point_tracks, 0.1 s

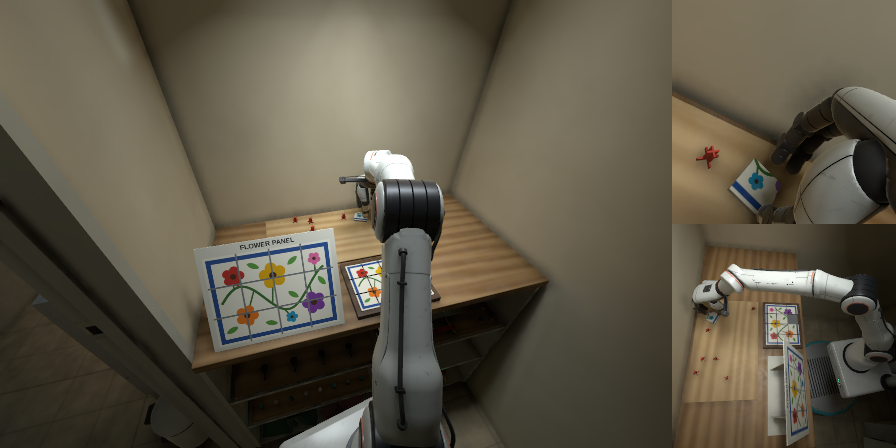R 114 -65 1046, 4 78 63, -5 -63 78, 46, tips 21 33 177, 33 100 178, 9 100 178, -14 57 93, -30 55 84. Base. Camera 1517, 0 -78 -62
0: (363.5, 181.8, 0.970)
1: (363.7, 212.0, 1.020)
2: (361.6, 202.8, 1.071)
3: (0.021, 0.033, 0.177)
4: (0.033, 0.100, 0.178)
5: (0.009, 0.100, 0.178)
6: (-0.014, 0.057, 0.093)
7: (-0.030, 0.055, 0.084)
base: (0.000, 0.000, 0.000)

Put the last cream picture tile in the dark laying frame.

0: (362.4, 181.5, 0.975)
1: (360.8, 211.7, 1.024)
2: (361.1, 202.6, 1.075)
3: (0.021, 0.032, 0.176)
5: (0.009, 0.101, 0.177)
7: (-0.030, 0.056, 0.084)
